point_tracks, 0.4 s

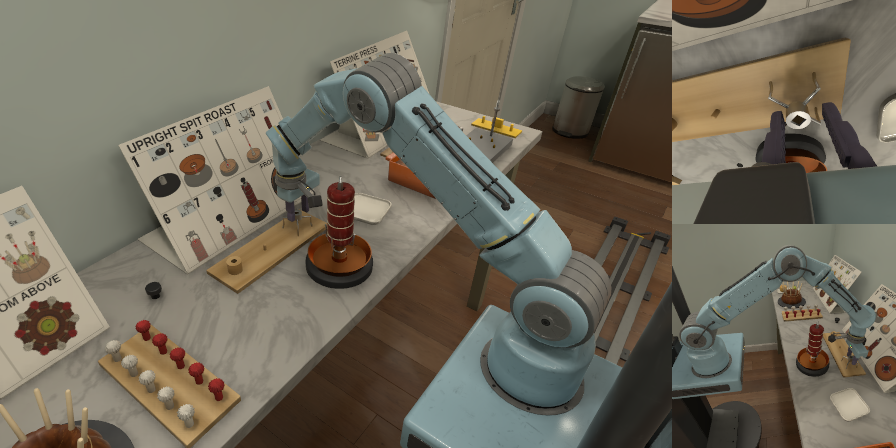R -102 -22 1144, -1 81 59, 63 -46 63, 39. Base. Camera 722, 1 -80 -60
0: (289.4, 169.3, 1.073)
1: (283.1, 219.4, 1.125)
2: (300.2, 208.3, 1.162)
base: (0.000, 0.000, 0.000)

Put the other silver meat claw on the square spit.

0: (290.3, 169.9, 1.075)
1: (284.0, 219.8, 1.128)
2: (301.0, 208.7, 1.165)
